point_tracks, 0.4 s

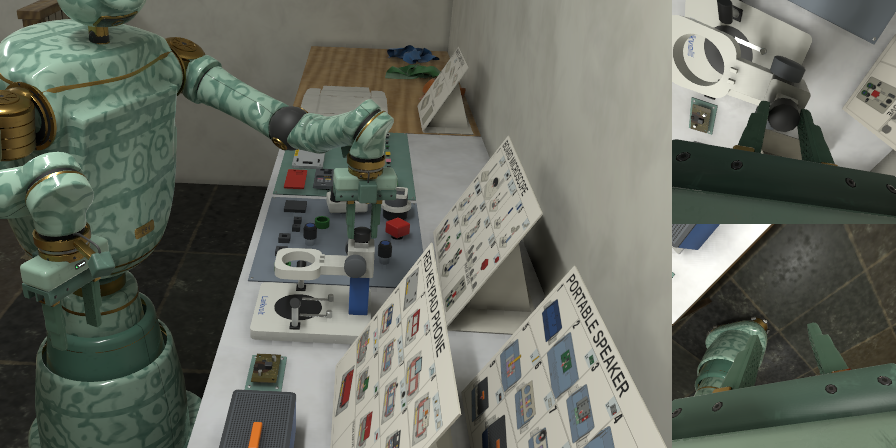R -354 143 1013, -3 90 44, -45 38 -81, 53. L 49 13 1400, -3 90 44, 99 -2 12, 33. Base. Camera 826, 3 -90 -44
0: (63.9, 250.2, 0.960)
1: (94.8, 314.5, 1.043)
2: (55.7, 341.1, 0.984)
10: (364.5, 171.1, 1.347)
11: (375.0, 229.7, 1.403)
12: (347.3, 230.3, 1.397)
base: (0.000, 0.000, 0.000)

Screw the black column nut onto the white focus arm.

0: (64.2, 250.3, 0.960)
1: (95.1, 314.5, 1.043)
2: (55.8, 341.3, 0.984)
10: (364.7, 171.5, 1.347)
11: (366.7, 230.4, 1.400)
12: (356.1, 230.2, 1.400)
